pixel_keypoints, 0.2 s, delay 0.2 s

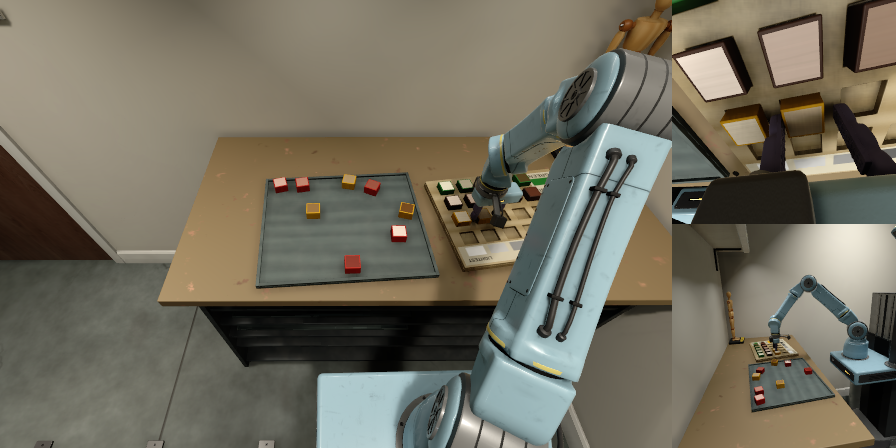R 358 -25 822, 0 62 78, 99 -12 9, 46. Base. Camera 662, 0 -63 -78

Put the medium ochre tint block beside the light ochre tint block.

R650410468619467472645463472 B500500500
